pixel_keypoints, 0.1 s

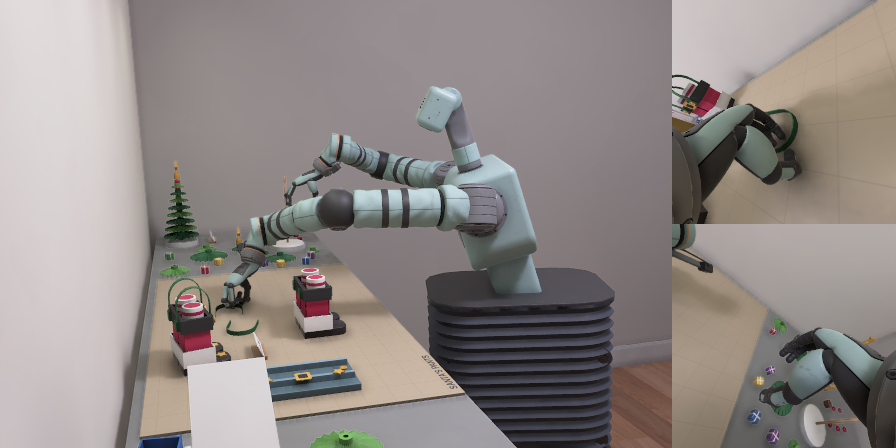R -98 -50 1977, -5 98 18, -100 -7 7, 53, tips 12 7 104, 18 72 105, 3 73 105. L -244 208 1687, 4 98 20, 58 -19 80, 10, tips 14 -24 90, 15 -55 91, 5 -36 63. Base. Camera 539, -3 -98 -20

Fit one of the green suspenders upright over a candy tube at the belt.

R467411500479474500451472500t500500500i500500500m500500500 L398554500405622498398625502t500495500i500505500m500500500 B500500500
